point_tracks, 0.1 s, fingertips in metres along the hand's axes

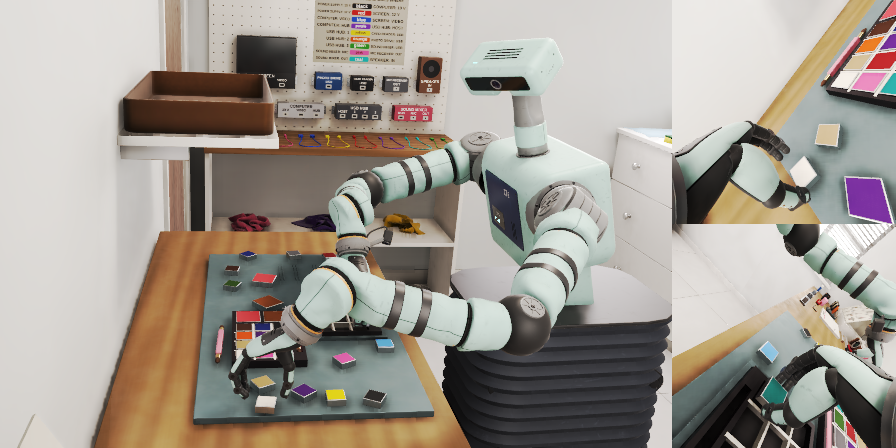R 45 173 1343, -5 95 31, 13 31 -94, 26, tips 13 18 105, 18 57 106, 3 57 106. L -108 251 1084, -4 95 30, 100 5 -2, 46, tips 12 -10 105, 18 -68 105, 4 -68 105. Base. Camera 626, 5 -95 -31
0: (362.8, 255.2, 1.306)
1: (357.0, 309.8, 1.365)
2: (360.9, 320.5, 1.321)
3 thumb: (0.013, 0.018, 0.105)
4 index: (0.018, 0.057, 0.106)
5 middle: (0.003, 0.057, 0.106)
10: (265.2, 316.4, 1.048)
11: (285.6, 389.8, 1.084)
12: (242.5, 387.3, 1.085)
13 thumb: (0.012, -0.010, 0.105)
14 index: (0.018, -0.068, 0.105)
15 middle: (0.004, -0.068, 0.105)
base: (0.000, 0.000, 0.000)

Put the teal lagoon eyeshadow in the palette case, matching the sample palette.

0: (362.4, 256.1, 1.305)
1: (357.6, 312.1, 1.358)
2: (360.3, 319.4, 1.328)
3 thumb: (0.013, 0.024, 0.104)
4 index: (0.018, 0.052, 0.105)
5 middle: (0.003, 0.055, 0.105)
10: (265.2, 318.9, 1.050)
11: (284.7, 392.0, 1.085)
12: (243.4, 389.6, 1.087)
13 thumb: (0.012, -0.013, 0.105)
14 index: (0.018, -0.066, 0.105)
15 middle: (0.004, -0.066, 0.105)
